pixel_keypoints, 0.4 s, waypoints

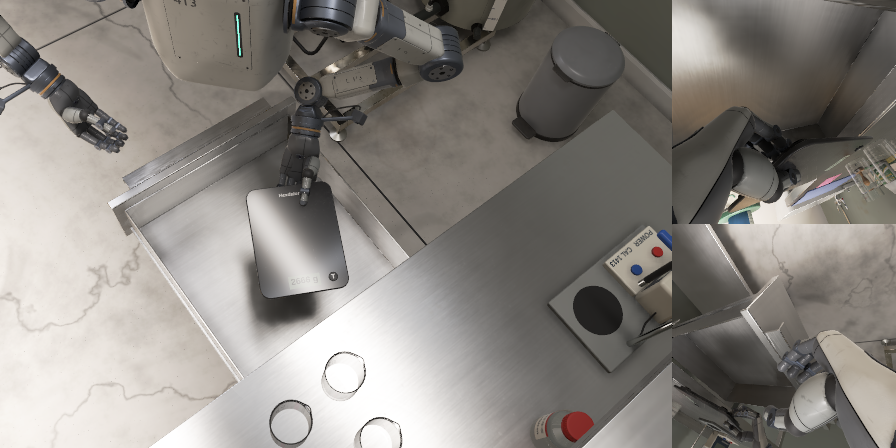R -445 -171 1277, 89 44 -11, -11 44 89, 44, tips 15 17 125, 21 76 125, 4 76 125, -13 77 122, -28 79 110. L -67 -40 1269, -11 85 -51, 12 -50 -86, 8, tips 17 -32 124, 24 -55 125, 4 -55 125, -12 -54 121, -26 -52 109. Camera 2018, 9 -40 -91

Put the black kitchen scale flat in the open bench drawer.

R226332500274355498280385502t500500500i500501499m500500500r500500500l500500500 L464434565454508588454512582t501463482i495520491m501510495r501503499l500500501
